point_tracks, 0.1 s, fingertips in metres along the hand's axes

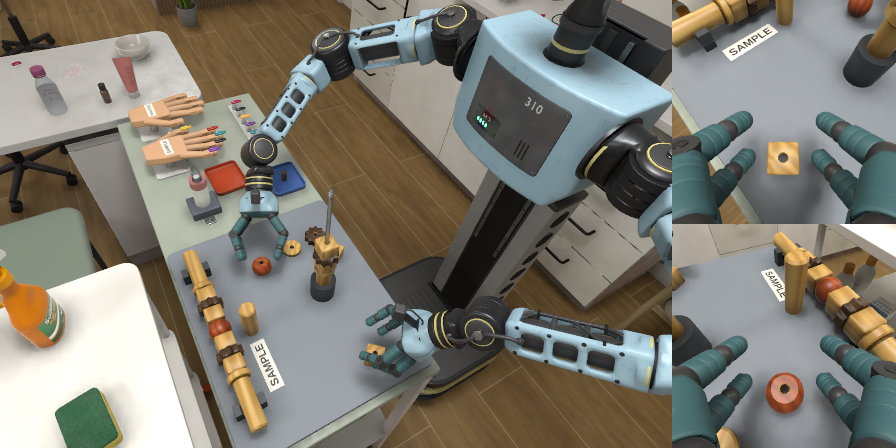R -163 64 885, 2 100 -7, -100 2 -10, 59, tips 19 -37 131, 19 37 131, -19 37 131, -19 -37 131. L 74 222 775, -72 32 62, 21 -75 63, 51, tips 19 34 131, 19 -33 131, -19 -34 131, -19 33 131. Base. Camera 825, 7 -63 -78
0: (258.3, 197.1, 0.892)
1: (277.4, 252.4, 0.888)
2: (240.1, 253.2, 0.881)
3 thumb: (0.019, -0.037, 0.131)
4 index: (0.019, 0.037, 0.131)
5 middle: (-0.019, 0.037, 0.131)
6 ring: (-0.019, -0.037, 0.131)
10: (429.1, 331.6, 0.701)
11: (377.0, 324.4, 0.798)
12: (371.3, 359.5, 0.753)
13 thumb: (0.019, 0.034, 0.131)
14 index: (0.019, -0.033, 0.131)
15 middle: (-0.019, -0.034, 0.131)
16 ring: (-0.019, 0.033, 0.131)
base: (0.000, 0.000, 0.000)

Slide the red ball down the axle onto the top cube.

0: (258.7, 202.5, 0.908)
1: (277.6, 257.0, 0.904)
2: (240.8, 257.8, 0.896)
3 thumb: (0.019, -0.038, 0.131)
4 index: (0.019, 0.038, 0.131)
5 middle: (-0.019, 0.036, 0.131)
10: (429.2, 331.4, 0.701)
11: (377.1, 324.1, 0.798)
12: (371.3, 359.4, 0.753)
14 index: (0.019, -0.034, 0.131)
